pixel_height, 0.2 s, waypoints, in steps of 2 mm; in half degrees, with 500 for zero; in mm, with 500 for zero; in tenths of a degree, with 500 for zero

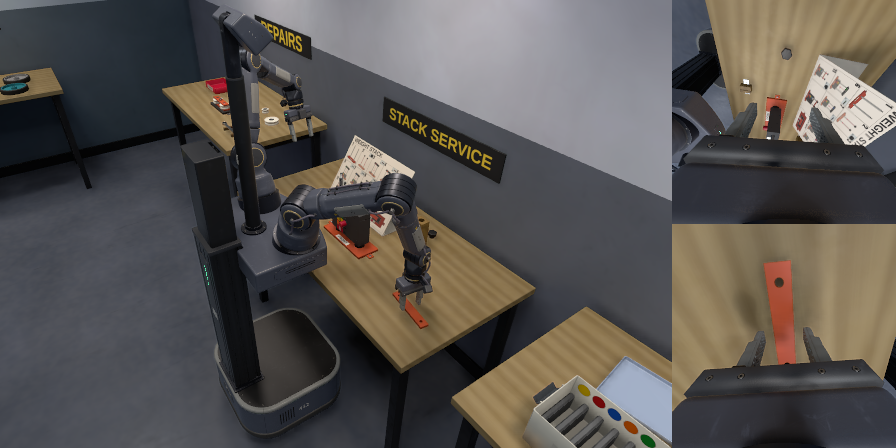R 253 1146 1138, 0 100 0, -90 0 -43, 54. L -146 851 1852, 19 95 -23, 78 0 62, 76. Base. Camera 1897, 0 58 81, 100 0 0

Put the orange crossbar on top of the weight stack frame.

R409306368500500500500 L302135523500500500500 B500500500
